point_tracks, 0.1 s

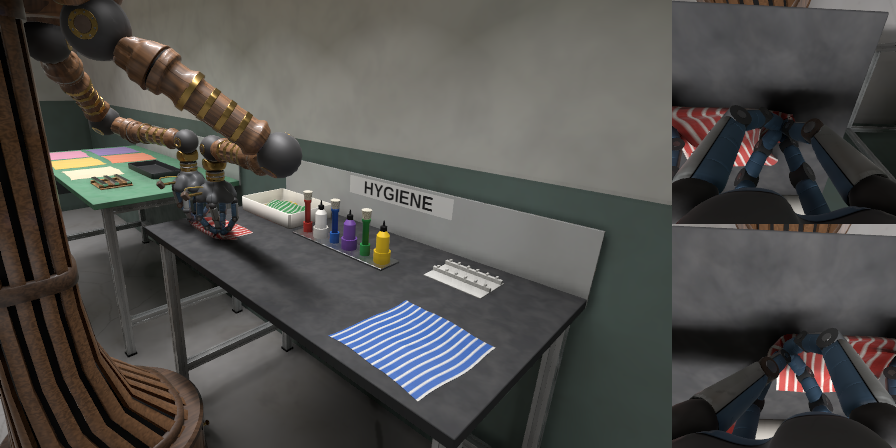R -398 25 1399, -3 94 33, -1 -33 94, 0, tips 0 8 175, 14 -1 169, 0 21 173, -13 3 175. L -530 -23 1527, -2 94 33, -100 -1 -2, 0, tips 0 1 176, 15 -1 171, 5 -13 168, -6 -9 182. Base. Camera 529, 2 -94 -33
0: (215.9, 196.3, 1.359)
1: (217.6, 231.2, 1.389)
2: (219.1, 229.2, 1.408)
3: (0.000, 0.008, 0.175)
4: (0.014, -0.001, 0.169)
5: (0.000, 0.021, 0.173)
6: (-0.013, 0.003, 0.175)
10: (189.8, 185.4, 1.487)
11: (190.2, 216.7, 1.527)
12: (195.6, 216.7, 1.527)
13: (0.000, 0.001, 0.176)
14: (0.015, -0.001, 0.171)
15: (0.005, -0.013, 0.168)
16: (-0.006, -0.009, 0.182)
base: (0.000, 0.000, 0.000)

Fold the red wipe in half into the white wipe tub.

3: (0.000, -0.010, 0.177)
4: (0.024, 0.000, 0.173)
5: (0.000, 0.022, 0.173)
6: (-0.017, 0.000, 0.172)
10: (189.8, 185.4, 1.487)
11: (190.1, 216.7, 1.527)
12: (195.6, 216.7, 1.527)
13: (0.000, -0.024, 0.157)
14: (-0.010, 0.000, 0.154)
15: (0.000, 0.002, 0.158)
16: (0.046, 0.000, 0.140)
